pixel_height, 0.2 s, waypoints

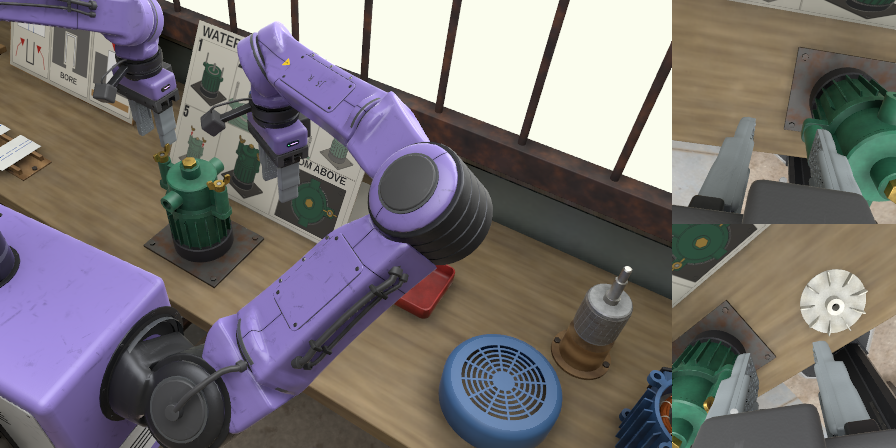R -71 637 695, 0 100 0, 51 0 -86, 44. L -292 667 847, 0 100 0, 82 0 -58, 44. Base. Camera 863, 1 72 69, 100 -2 0

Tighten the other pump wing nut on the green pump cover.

R279181226500500500500 L164139196501500499501 B500500500
